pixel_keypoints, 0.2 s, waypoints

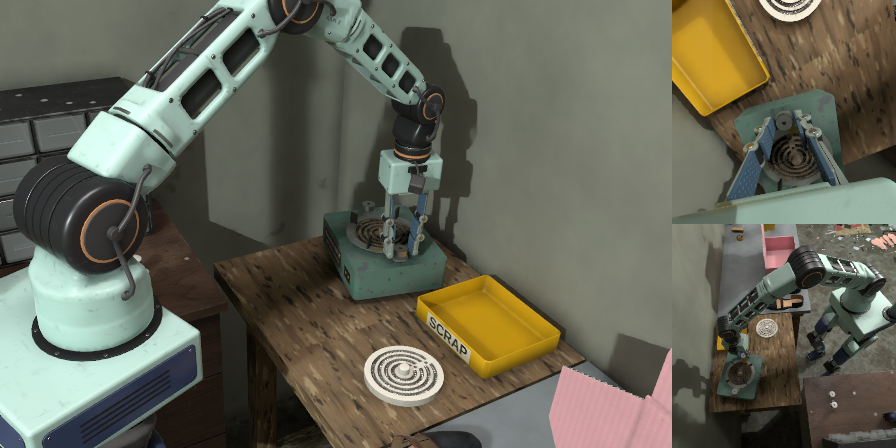R 121 37 1283, -5 86 51, -96 11 -27, 35. Base. Camera 792, 5 -86 -51

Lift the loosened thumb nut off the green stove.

R571443500581532491548525509 B500500500
